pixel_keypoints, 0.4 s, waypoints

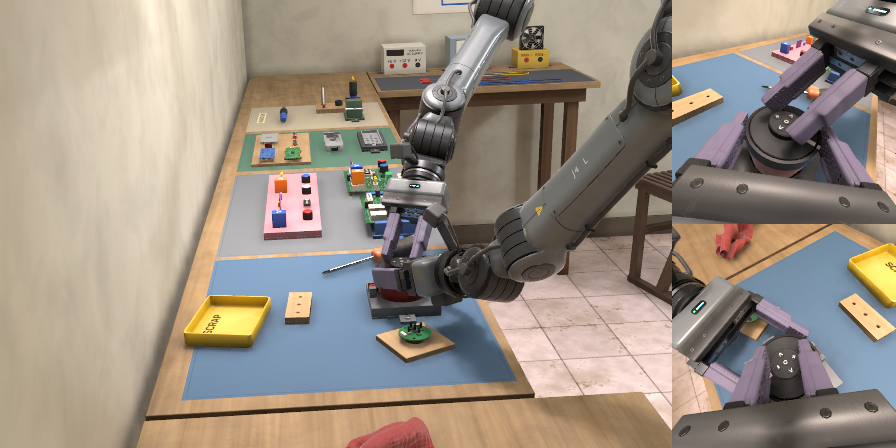R 100 46 1247, -27 85 -44, -92 -10 37, 34. L 105 71 1249, -47 3 88, 86 -20 46, 81. Base. Camera 544, -4 -94 -33

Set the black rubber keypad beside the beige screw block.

R582432497578532498549527495 L613573501591562500542582503 B500500500
